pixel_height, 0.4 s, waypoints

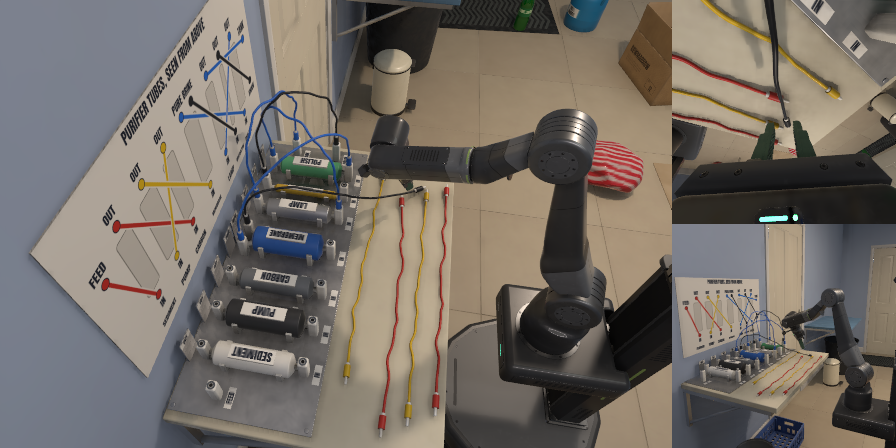R 183 913 847, 28 93 24, -46 -9 89, 25. Base. Camera 999, 0 79 61, 100 0 0

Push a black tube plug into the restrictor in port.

R418177062500485481500
